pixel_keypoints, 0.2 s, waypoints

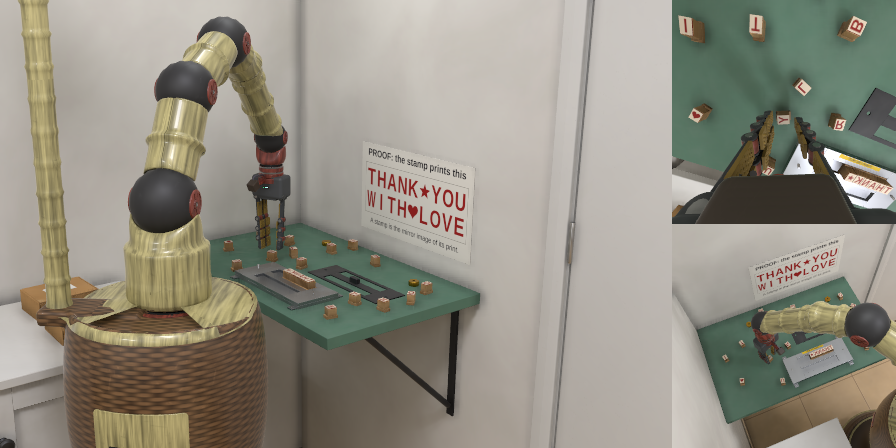R -170 45 2251, -1 96 27, 88 14 -45, 34. Camera 723, 1 -96 -28

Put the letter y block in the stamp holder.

R435463501
